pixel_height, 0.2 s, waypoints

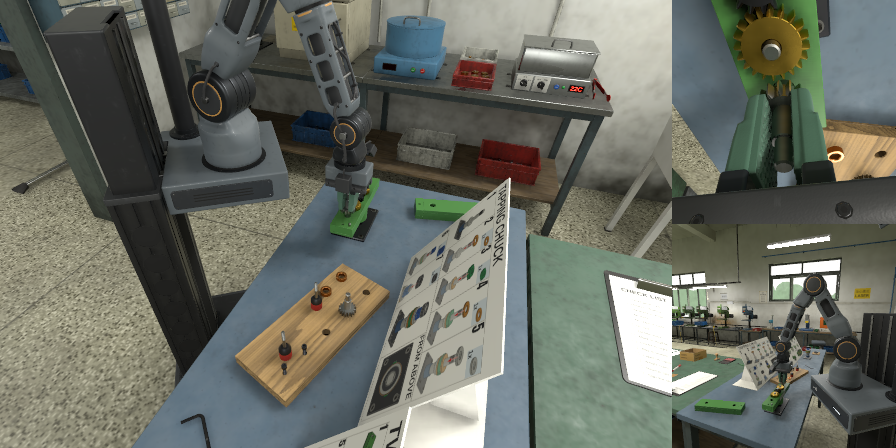R 35 529 737, 0 100 0, 94 0 -35, 13. Base. Camera 645, 1 63 78, 100 -1 0

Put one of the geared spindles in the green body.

R347203111500500500487 B500500500
